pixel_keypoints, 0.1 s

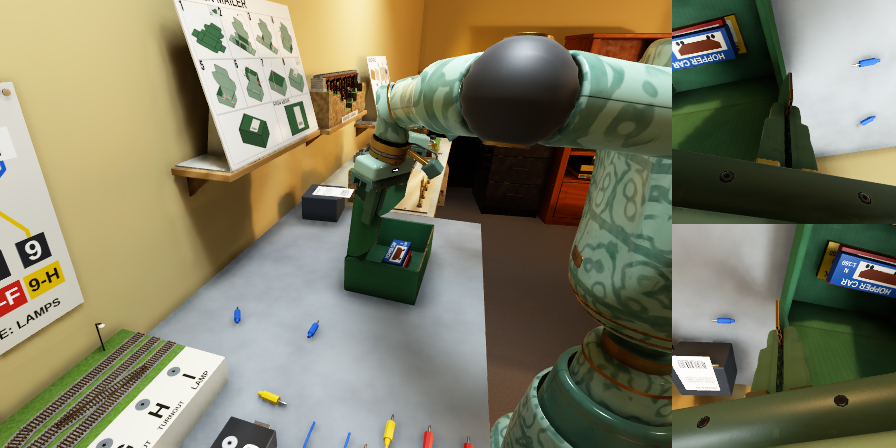R 154 -110 916, -22 88 42, 8 45 -89, 2. L 64 -14 707, -19 84 51, -71 24 -66, 2. Base. Camera 465, 1 -91 -42

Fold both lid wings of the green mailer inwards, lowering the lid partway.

R581367484564436486564439493 L558401519537489516541485514 B500500500
